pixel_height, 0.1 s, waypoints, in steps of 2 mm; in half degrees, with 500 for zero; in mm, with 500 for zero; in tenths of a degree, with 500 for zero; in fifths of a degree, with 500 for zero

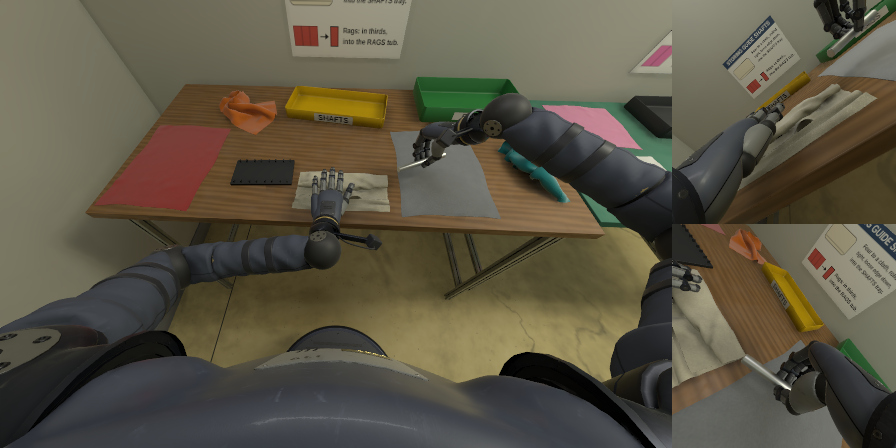R 235 426 467, -2 100 5, -44 -5 90, 10, tips 16 37 123, 21 62 125, 4 62 124, -12 61 122, -28 61 109. L -2 509 367, 2 88 48, -4 48 -88, 29, tips 56 -104 74, 26 -143 97, 4 -153 102, -18 -145 97, -40 -123 85. Base. Head 3 58. Camera 1352, 0 85 53, 100 0 0

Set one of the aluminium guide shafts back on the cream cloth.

R422160463500499500490t501524489i499482493m501492497r500498499l500501500 L336209419500500500501t500501500i500500500m500500500r500500500l500500500 B500500500 E501498
